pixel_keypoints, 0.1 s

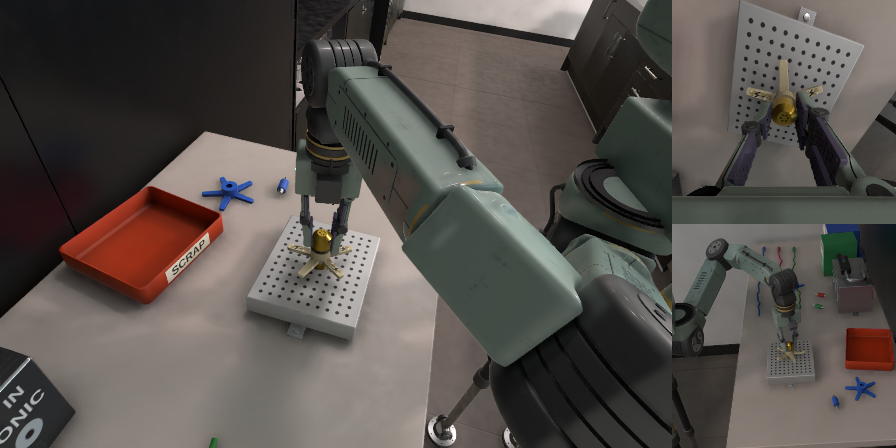R -21 17 592, -10 73 67, 100 6 8, 28. Base. Camera 511, 9 -74 -67

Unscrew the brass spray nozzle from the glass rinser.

R492413495464508499506517493 B500500500
